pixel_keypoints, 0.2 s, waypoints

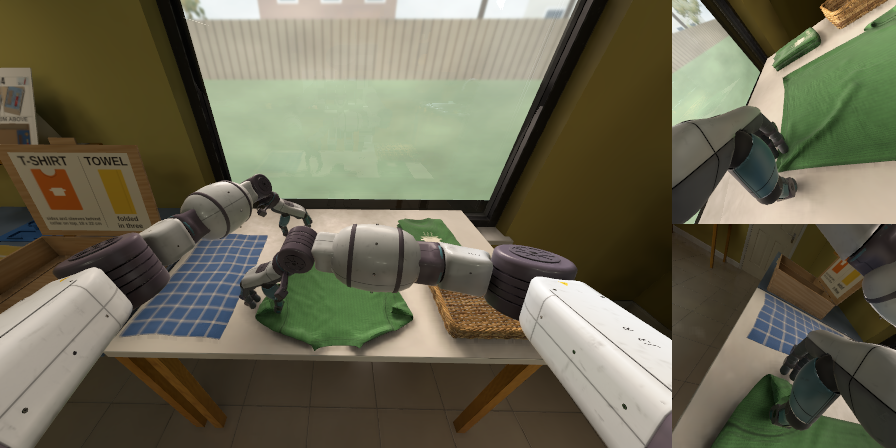R -203 231 644, -2 82 57, -96 -17 22, 55, tips 21 20 153, 30 96 155, 6 96 155. L -164 38 928, -1 78 62, -93 22 -30, 45, tips 21 -25 153, 29 -90 154, 6 -91 154. Base. Head 0 35. Camera 582, 0 -82 -57

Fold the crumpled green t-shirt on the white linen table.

R422575503442623501417613504t500499500i500500500m500500500 L458478503451517500468511505t500500500i502496502m500500500 B500500500
